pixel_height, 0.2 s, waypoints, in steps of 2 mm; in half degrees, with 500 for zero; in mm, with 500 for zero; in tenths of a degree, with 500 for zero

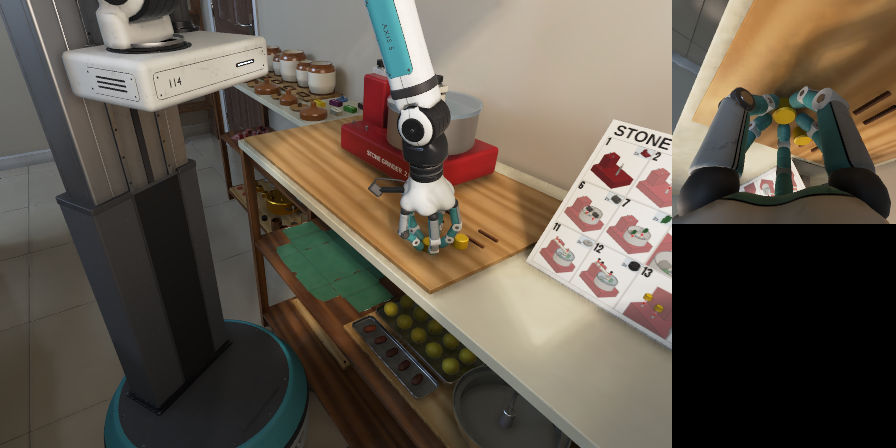R 188 473 706, 16 98 5, 93 -17 33, 30, tips 0 -22 147, 23 -8 147, 14 19 147, -14 18 147, -23 -8 147. Base. Camera 1347, 0 53 85, 100 0 0

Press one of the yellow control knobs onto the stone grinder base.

R429239437500500500483t500505499i494502499m496494499r504495499l506502499
